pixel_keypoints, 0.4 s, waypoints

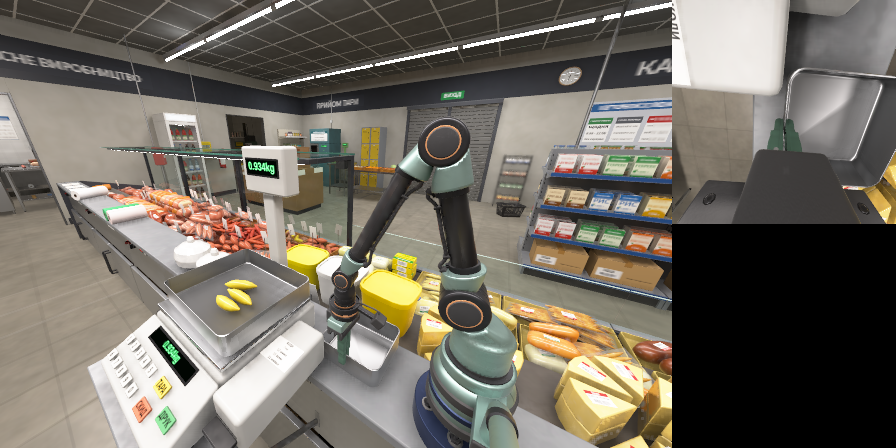R 19 328 553, 0 94 35, 58 -28 77, 2. Camera 1422, 0 -94 -35

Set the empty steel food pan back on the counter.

R507639500502705488511687513
